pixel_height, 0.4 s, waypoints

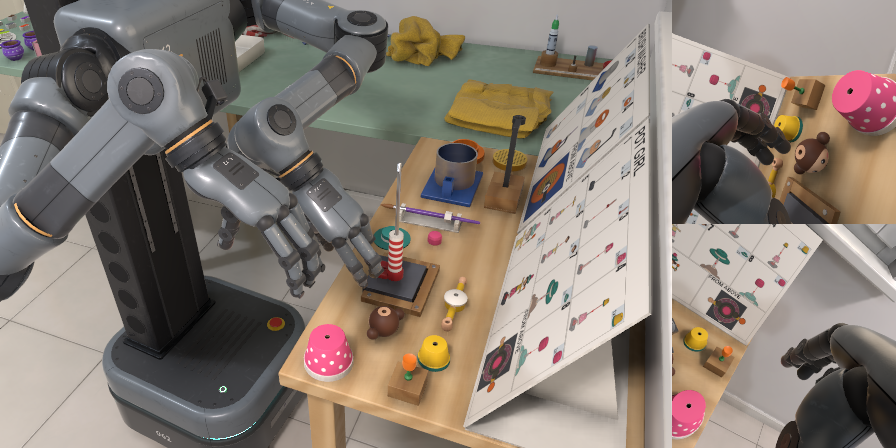R -92 442 532, 0 100 0, 89 0 -47, 96, tips 17 -13 122, 29 106 123, 6 107 125, -18 107 121. L -1 575 678, 25 95 20, -62 0 79, 76, tips 17 -1 124, 28 -93 125, 6 -94 125, -13 -40 66. Base. Camera 680, -2 60 80, 100 3 0

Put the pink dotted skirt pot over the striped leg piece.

R267253238 L343284091457487548504t500503500i500498500m500500500r500500502 B500500500
